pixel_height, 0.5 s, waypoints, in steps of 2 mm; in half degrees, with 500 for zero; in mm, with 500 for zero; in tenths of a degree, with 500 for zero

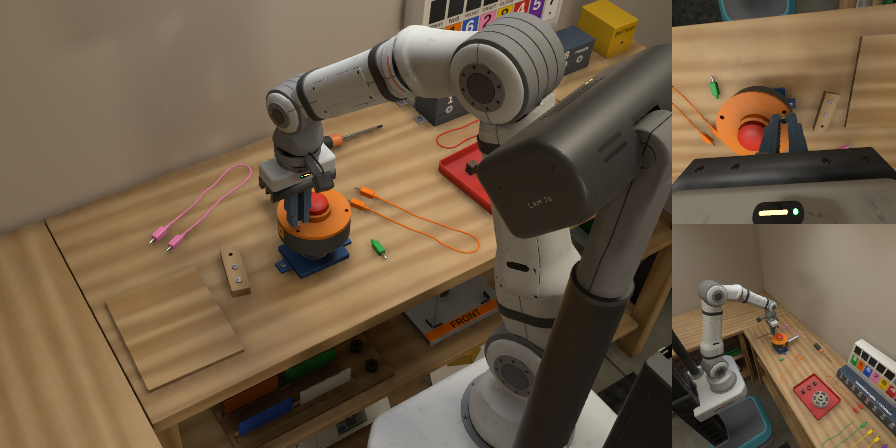R -39 929 942, -1 100 0, -85 0 -53, 10. Base. Camera 1920, 2 71 71, 100 -2 0

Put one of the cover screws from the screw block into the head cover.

R297219492500500500491 B500500500
